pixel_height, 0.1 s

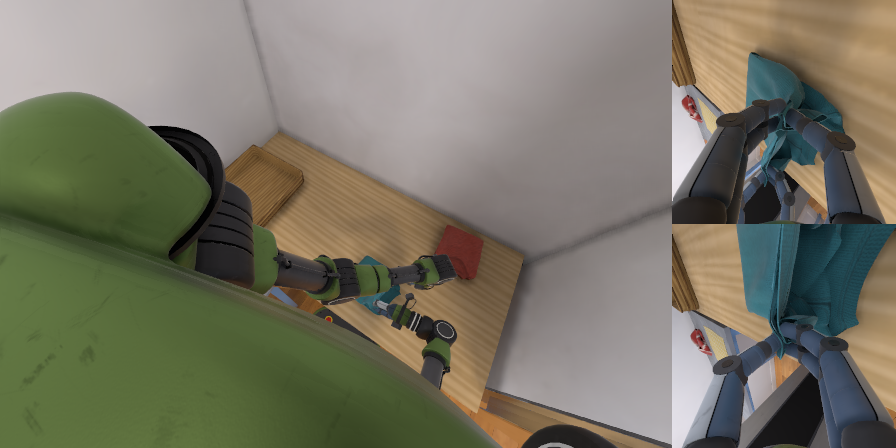R 155 908 116, -54 76 36, 67 64 -37, 0, tips 0 -8 145, 12 4 147, -12 4 146. L 240 908 228, -59 77 26, 67 64 -37, 0, tips 0 9 145, 12 -7 147, -12 -7 148. Base. Camera 991, 0 89 45, 100 0 0

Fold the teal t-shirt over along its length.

R376305078500501499500t500524486i500480490m500482491 L395275079499500499500t500475486i500520489m500521489 B500500500
